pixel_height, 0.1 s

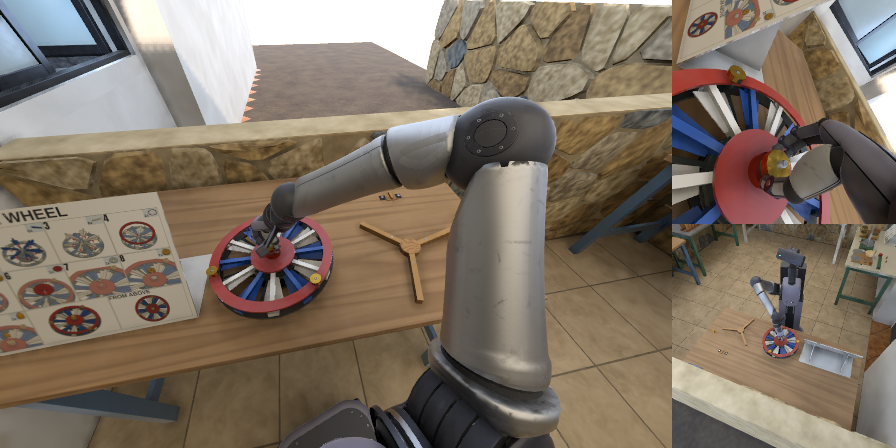R -165 434 347, 1 100 -1, -82 1 57, 27, tips 12 18 104, 21 57 105, 5 59 105, -8 35 48. Base. Head -26 46. Camera 541, 0 72 70, 100 0 0

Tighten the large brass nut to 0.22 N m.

R269244108500560500486t503516496i498493498m500492497r500500500 B500500500 E500500
